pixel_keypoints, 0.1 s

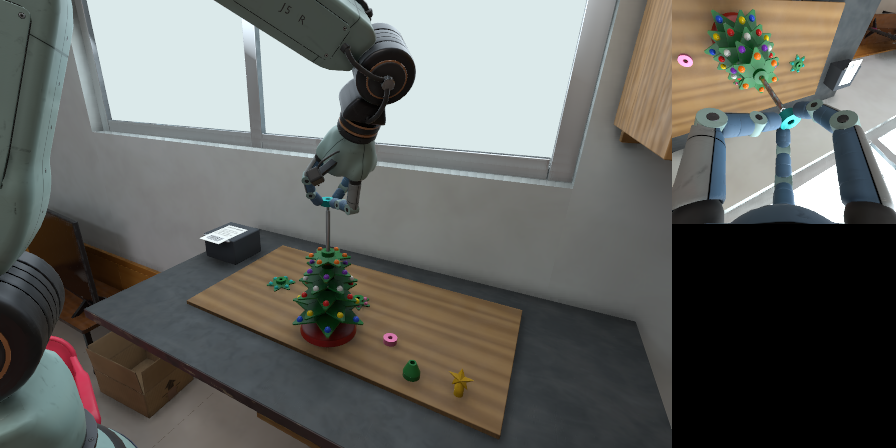R -10 -40 630, -26 62 74, -42 -76 50, 20, tips 0 -12 132, 18 10 147, -20 10 147. Base. Camera 482, 0 -93 -36

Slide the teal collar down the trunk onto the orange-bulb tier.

R513390503496476509491460497t500500500i492500497m507498498 B500500500
